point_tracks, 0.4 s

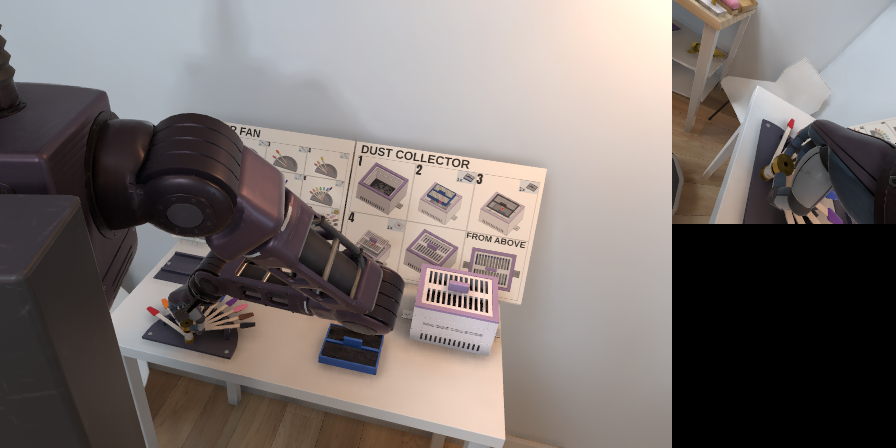R -279 196 930, -4 84 53, -79 -36 51, 9, tips 13 23 90, 15 54 91, 5 36 55, -8 33 50, -17 34 45. Base. Camera 722, 5 -84 -55
0: (179.2, 276.6, 0.866)
1: (192.5, 330.0, 0.923)
2: (182.7, 322.9, 0.938)
3: (0.013, 0.023, 0.090)
4: (0.015, 0.054, 0.091)
5: (0.005, 0.036, 0.055)
6: (-0.008, 0.033, 0.050)
7: (-0.017, 0.034, 0.045)
base: (0.000, 0.000, 0.000)

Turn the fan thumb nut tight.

0: (179.0, 276.8, 0.864)
1: (185.6, 329.7, 0.921)
2: (188.9, 322.1, 0.938)
3: (0.015, 0.031, 0.087)
4: (0.016, 0.046, 0.088)
5: (0.005, 0.037, 0.053)
6: (-0.008, 0.034, 0.048)
7: (-0.017, 0.034, 0.043)
